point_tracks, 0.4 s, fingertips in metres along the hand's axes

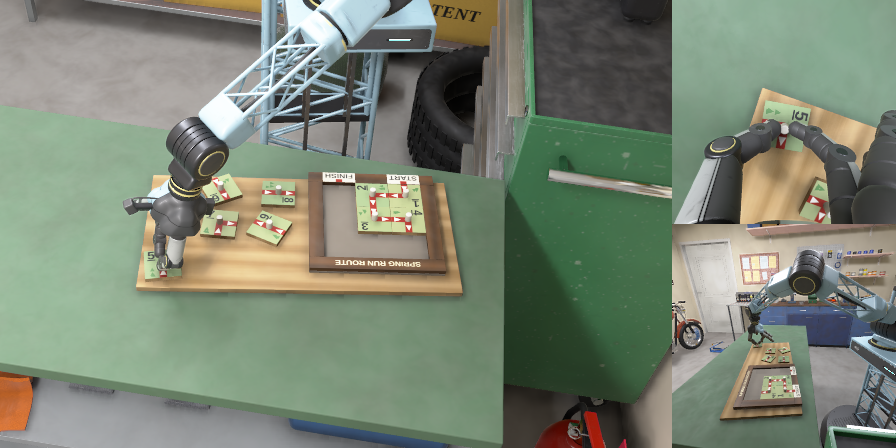R -332 60 1654, -35 68 64, -31 -73 61, 9, tips 0 -16 176, 30 123 158, 0 16 178, -30 122 159. Base. Camera 1320, 7 -68 -73
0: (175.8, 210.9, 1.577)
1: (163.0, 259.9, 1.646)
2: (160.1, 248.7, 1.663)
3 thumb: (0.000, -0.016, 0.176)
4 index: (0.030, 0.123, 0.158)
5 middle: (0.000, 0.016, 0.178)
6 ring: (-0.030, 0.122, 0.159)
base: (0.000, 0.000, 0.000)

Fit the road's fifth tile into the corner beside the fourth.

0: (177.6, 201.9, 1.563)
1: (164.4, 250.3, 1.633)
2: (162.0, 242.5, 1.645)
3 thumb: (0.000, -0.014, 0.175)
4 index: (0.030, 0.114, 0.166)
5 middle: (0.000, 0.011, 0.177)
6 ring: (-0.030, 0.110, 0.169)
